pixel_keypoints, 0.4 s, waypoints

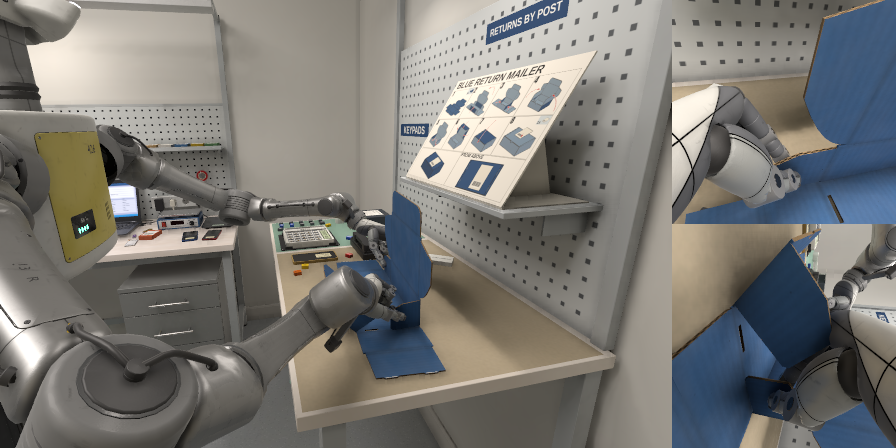R 132 188 726, 78 48 40, -26 -33 91, 0, tips 17 43 133, 18 55 136, 7 49 67, -11 47 60. L 147 110 982, 12 91 -40, -99 8 -13, 0, tips 17 -41 134, 18 -54 135, 7 -48 68, -11 -47 60. Base. Camera 425, -2 -96 -28

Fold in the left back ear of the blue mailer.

R518603499562642500558634500t503527488i506469484m500500500r500499500 L542494496546551495552550495t502479492i504520490m500500500r500500500 B500500500
